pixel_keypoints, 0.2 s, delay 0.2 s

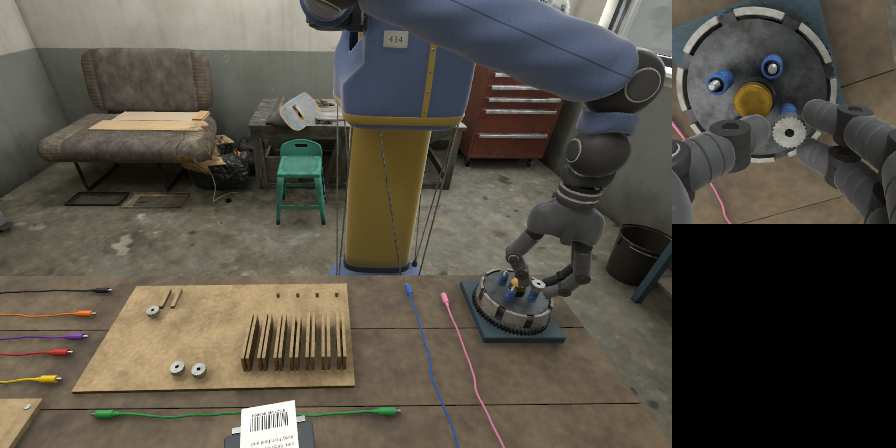R 388 109 667, -1 83 56, 93 22 -30, 20, tips 0 -21 177, 15 22 178, -15 20 178. Base. Camera 579, 1 -82 -57

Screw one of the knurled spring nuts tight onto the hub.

R725508496692590475709579518t500498500i500500500m500500500 B500500500
